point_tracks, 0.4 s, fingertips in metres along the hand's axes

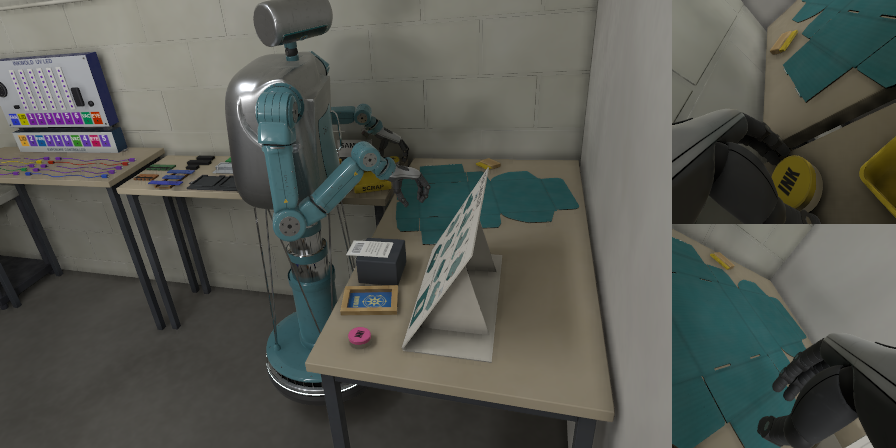R 228 -72 1541, 28 82 50, 92 -38 11, 30, tips 16 24 124, 21 69 126, 4 70 125. L 232 -262 2098, 12 87 48, -99 11 4, 69, tips 15 -4 124, 21 -88 126, 4 -88 126. Base. Camera 811, -12 -87 -47
0: (403.1, 163.3, 1.481)
1: (404.2, 201.9, 1.538)
2: (419.3, 195.6, 1.544)
3 thumb: (0.016, 0.024, 0.124)
4 index: (0.021, 0.069, 0.126)
5 middle: (0.004, 0.070, 0.125)
10: (390.4, 129.8, 2.041)
11: (381.5, 159.5, 2.100)
12: (403.4, 156.9, 2.096)
13 thumb: (0.015, -0.004, 0.124)
14 index: (0.021, -0.088, 0.126)
15 middle: (0.004, -0.088, 0.126)
base: (0.000, 0.000, 0.000)

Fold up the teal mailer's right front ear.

0: (403.1, 163.3, 1.481)
1: (404.2, 201.8, 1.538)
2: (419.3, 195.6, 1.544)
3 thumb: (0.015, 0.025, 0.124)
4 index: (0.022, 0.069, 0.126)
5 middle: (0.004, 0.069, 0.125)
10: (390.2, 122.7, 2.027)
11: (381.2, 152.9, 2.085)
12: (403.3, 150.3, 2.081)
13 thumb: (0.015, -0.005, 0.124)
15 middle: (0.004, -0.089, 0.126)
